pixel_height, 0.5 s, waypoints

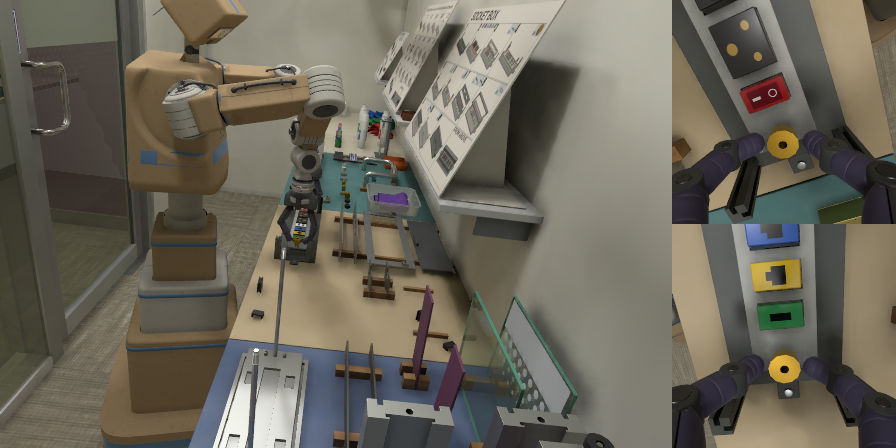R -41 574 1174, 0 100 0, 99 0 -15, 29, tips 0 -24 146, 0 22 147. L -36 574 1458, 0 100 0, -94 0 35, 29, tips 0 23 146, 0 -23 146. Base. Camera 627, 5 40 91, 99 -12 0

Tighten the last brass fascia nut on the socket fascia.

R297237053500476500490t500508500i500495500 L305201052500476500491t500496500i500508500
